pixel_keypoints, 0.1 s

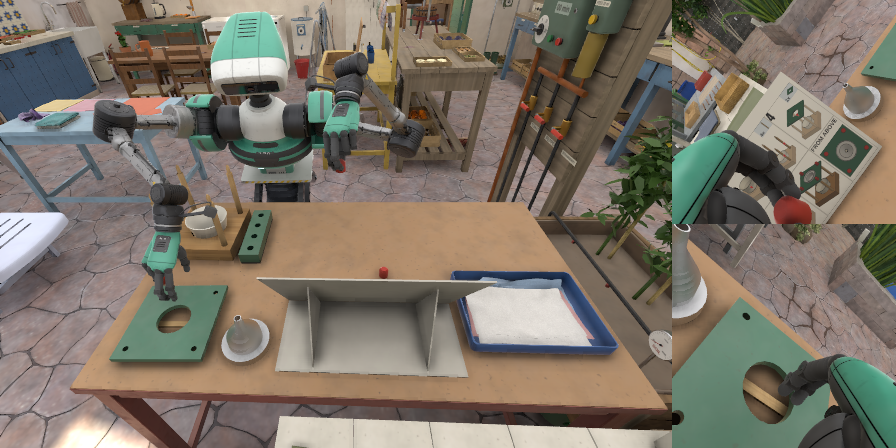R -399 146 803, -5 75 66, -8 65 -75, 76, tips 15 2 125, 24 93 126, 6 93 125, -10 41 65, -21 39 59. L 9 -147 763, 13 85 51, 36 -52 78, 17, tips 15 -29 124, 24 -60 125, 6 -62 125, -10 -43 56, -22 -42 51. Base. Camera 696, -3 -77 -63

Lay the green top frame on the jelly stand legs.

R330537505353562510334612499t500493500i500506499m500506500r500500501l500500501 L496331500504406492501410508t501480494i499509497m499511495r500500500l500500500 B500500500
